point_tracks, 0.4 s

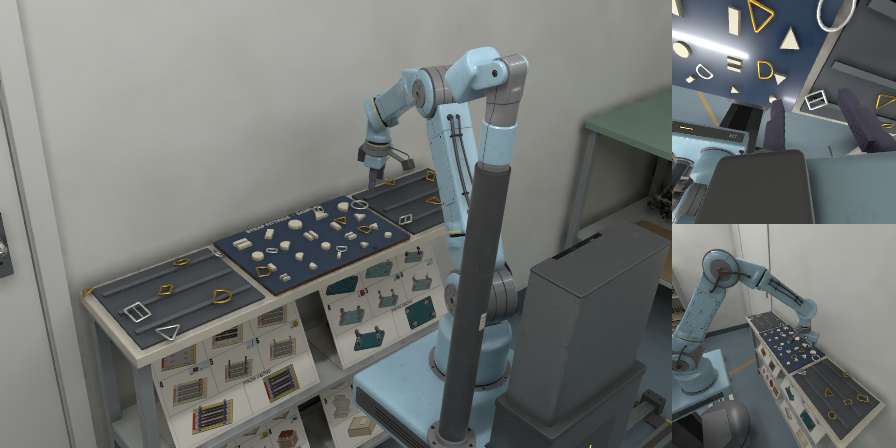R 93 -102 1905, -8 86 51, 37 -45 81, 53. Base. Camera 1847, 3 -86 -51
0: (377.0, 139.1, 1.844)
1: (366.9, 188.5, 1.876)
2: (376.5, 176.7, 1.935)
base: (0.000, 0.000, 0.000)

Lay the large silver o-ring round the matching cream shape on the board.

0: (367.2, 151.4, 1.918)
1: (359.1, 199.0, 1.949)
2: (363.6, 186.4, 2.011)
